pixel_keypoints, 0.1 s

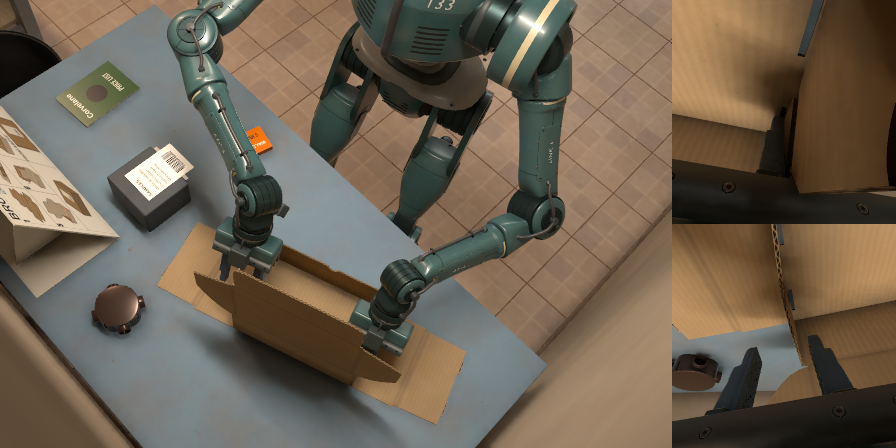R -178 106 1335, -25 73 64, 91 40 -10, 48. L 49 263 1375, -32 79 53, 89 44 -12, 2. Base. Camera 1359, 9 -44 -89

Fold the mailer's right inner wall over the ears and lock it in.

R389501493361547505410576503 L545642511527713510520707509 B500500500
